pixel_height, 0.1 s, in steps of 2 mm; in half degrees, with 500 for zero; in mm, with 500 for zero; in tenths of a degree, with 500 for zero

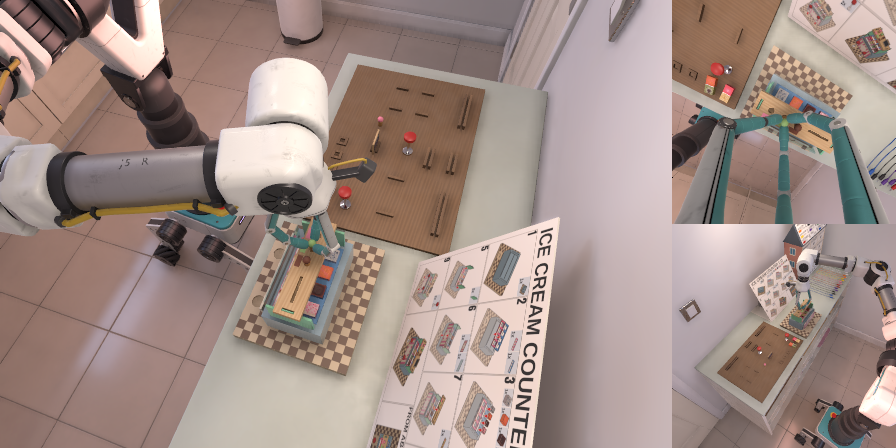R -59 594 292, -1 100 1, -33 1 -94, 8, tips 0 -9 199, 9 6 199, -10 6 199. Base. Camera 1615, -3 88 48, 100 4 0

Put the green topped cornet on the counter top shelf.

R312242509500500500492t500505498i493495498m508495497
